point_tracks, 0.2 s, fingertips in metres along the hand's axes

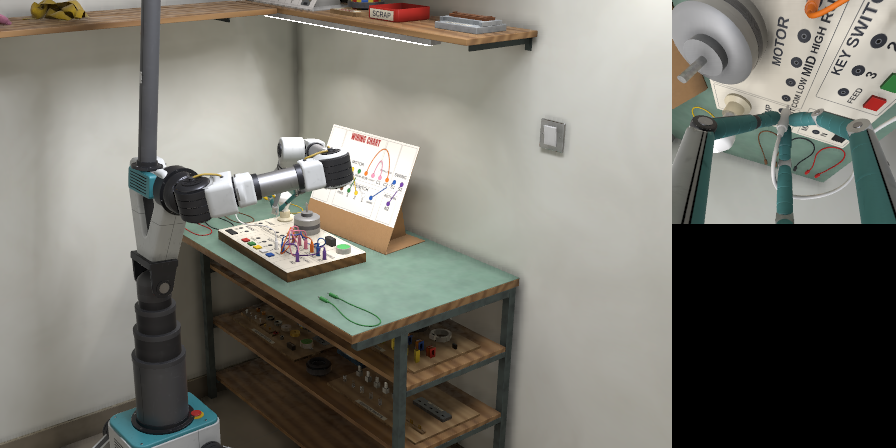R -201 -50 3052, -20 63 75, -94 8 -32, 6, tips 0 -11 199, 7 7 199, -6 5 198. Base. Camera 1935, 0 -94 -34
0: (281.1, 184.7, 2.962)
1: (279.3, 207.8, 3.057)
2: (271.8, 208.4, 3.048)
3 thumb: (0.000, -0.011, 0.199)
4 index: (0.007, 0.007, 0.199)
5 middle: (-0.006, 0.005, 0.198)
base: (0.000, 0.000, 0.000)

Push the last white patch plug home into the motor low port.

0: (281.5, 193.6, 2.979)
1: (278.9, 216.2, 3.073)
2: (273.2, 216.7, 3.066)
3 thumb: (0.000, 0.002, 0.195)
4 index: (-0.006, -0.004, 0.193)
5 middle: (0.006, -0.003, 0.193)
